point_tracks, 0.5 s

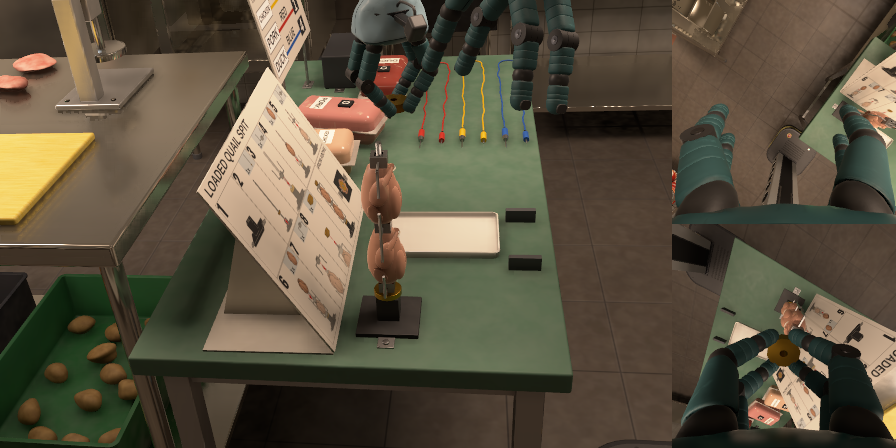R 71 -152 955, 9 84 53, -94 25 -23, 9, tips 19 -13 129, 19 12 129, -19 12 130, -19 -13 130. L 133 -127 665, -19 92 34, -43 -39 82, 112, tips 19 66 131, 19 -66 131, -19 -66 131, -19 66 131. Base. Camera 729, -9 -84 -53
0: (386.8, 1.9, 0.891)
1: (403.2, 96.5, 0.958)
2: (381.5, 101.5, 0.951)
3: (0.019, -0.013, 0.129)
4: (0.019, 0.012, 0.129)
5: (-0.019, 0.012, 0.130)
6: (-0.019, -0.013, 0.130)
10: (528.7, -72.1, 0.625)
11: (447.9, 58.4, 0.719)
12: (539.3, 94.5, 0.612)
13: (0.019, 0.066, 0.131)
14: (0.019, -0.066, 0.131)
15: (-0.019, -0.066, 0.131)
16: (-0.019, 0.066, 0.131)
base: (0.000, 0.000, 0.000)

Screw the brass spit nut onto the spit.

0: (367.2, 6.8, 0.897)
1: (380.6, 101.1, 0.964)
2: (366.2, 104.9, 0.958)
3: (0.019, -0.006, 0.127)
4: (0.019, -0.001, 0.124)
5: (-0.019, -0.001, 0.124)
6: (-0.019, 0.002, 0.123)
10: (528.9, -72.2, 0.624)
11: (448.1, 58.4, 0.719)
12: (539.5, 94.6, 0.611)
